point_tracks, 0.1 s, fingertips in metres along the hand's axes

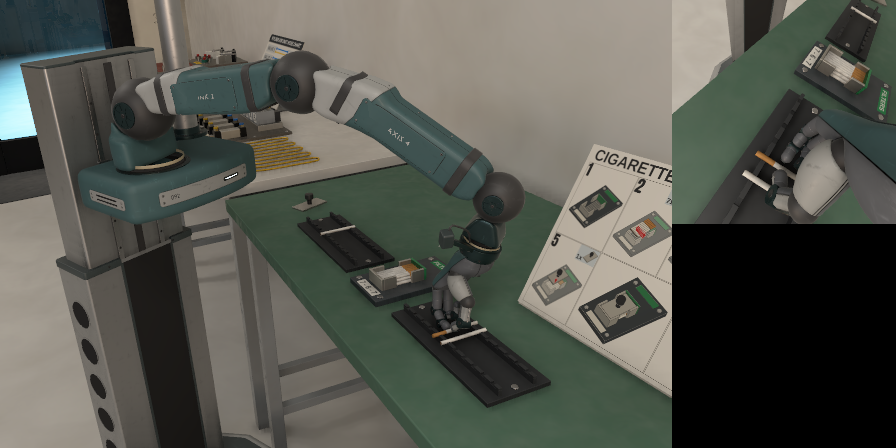R 187 177 1044, -1 100 -9, -34 8 94, 4, tips 17 33 107, 18 61 108, 6 43 74. Base. Camera 590, -6 -92 -38
0: (450.3, 258.1, 1.054)
1: (455.0, 333.5, 1.032)
2: (447.3, 332.3, 1.055)
3 thumb: (0.017, 0.033, 0.107)
4 index: (0.018, 0.061, 0.108)
5 middle: (0.006, 0.043, 0.074)
base: (0.000, 0.000, 0.000)

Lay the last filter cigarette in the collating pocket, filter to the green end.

0: (450.5, 258.2, 1.054)
1: (455.0, 333.5, 1.033)
2: (447.8, 332.4, 1.054)
3 thumb: (0.017, 0.035, 0.107)
4 index: (0.018, 0.058, 0.108)
5 middle: (0.006, 0.044, 0.074)
